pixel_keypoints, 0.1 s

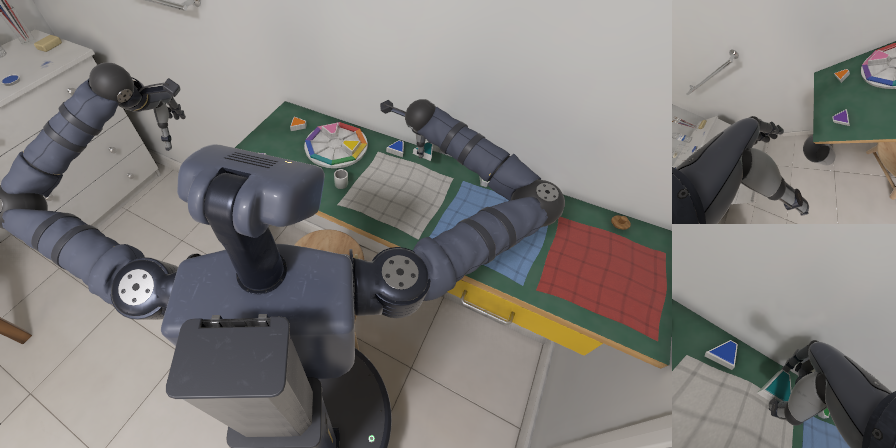R 257 -219 1057, 8 56 83, 56 -71 42, 28, tips 14 17 124, 15 75 125, 6 45 63, -10 42 56, -22 41 51. L -404 -236 925, 5 60 80, 1 80 -60, 96, tips 15 12 123, 21 -106 124, 4 -106 125, -13 -107 122, -28 -104 102. Base. Camera 1643, -5 -60 -80

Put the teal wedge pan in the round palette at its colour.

R577331509570386511576375505t502514497i502486497m500500500r500499500l501499501 L317294501 B500500500
